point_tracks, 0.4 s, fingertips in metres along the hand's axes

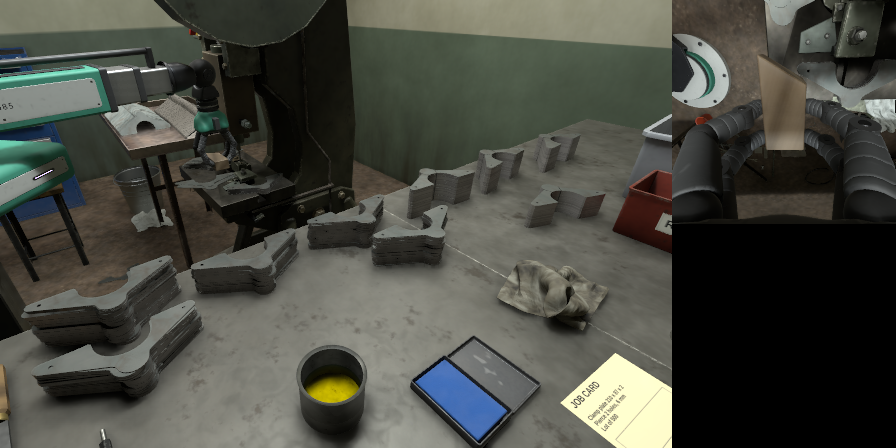R -362 -199 1143, 1 86 52, 80 -32 51, 35, tips 18 -25 146, 18 26 146, -18 26 146, -18 -26 146. Camera 1220, -1 -86 -52
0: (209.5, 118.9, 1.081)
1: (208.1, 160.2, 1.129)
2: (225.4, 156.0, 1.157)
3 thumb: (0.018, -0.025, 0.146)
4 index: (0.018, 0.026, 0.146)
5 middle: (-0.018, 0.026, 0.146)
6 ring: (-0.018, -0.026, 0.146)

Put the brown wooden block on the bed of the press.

0: (212.5, 135.3, 1.106)
1: (213.3, 174.4, 1.157)
2: (225.6, 171.1, 1.178)
3 thumb: (0.018, -0.009, 0.141)
4 index: (0.018, 0.001, 0.138)
5 middle: (-0.018, 0.002, 0.138)
6 ring: (-0.018, -0.001, 0.138)
